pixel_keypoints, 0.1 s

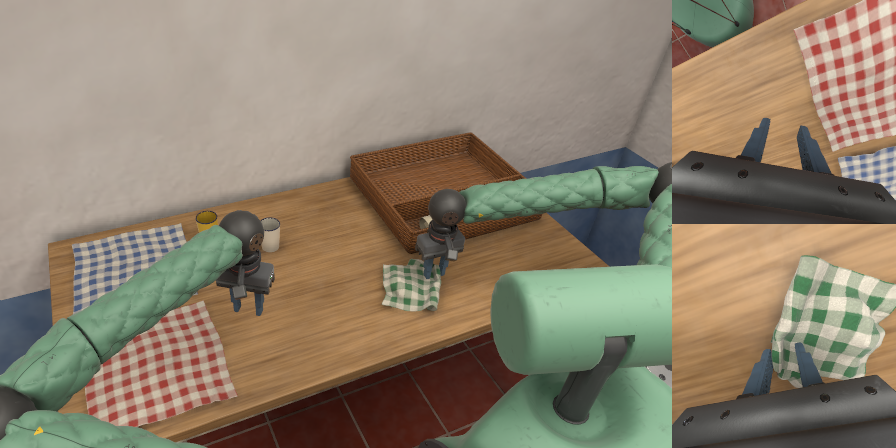R 255 123 1429, -3 78 63, -94 18 -27, 31. L -189 179 1192, -3 78 63, -98 -15 13, 39. Base. Camera 1019, 4 -78 -63

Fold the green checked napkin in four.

R606508492608558493588565492 L416558507405614508433624504
